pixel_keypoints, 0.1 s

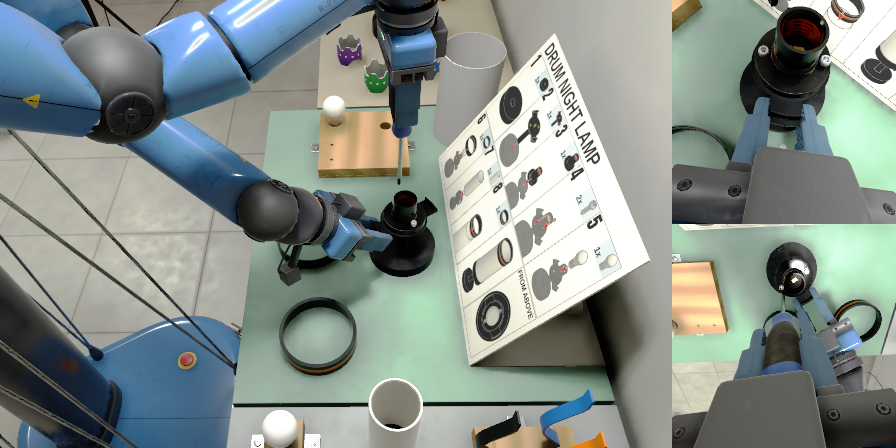R 87 -151 709, 7 62 78, 13 77 -63, 29. L 60 15 844, 64 14 75, 50 67 -55, 28. Base. Camera 1554, -5 -62 -78

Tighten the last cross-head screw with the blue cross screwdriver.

R572204490559318486580341499 L486497500541520509534507491 B500500500
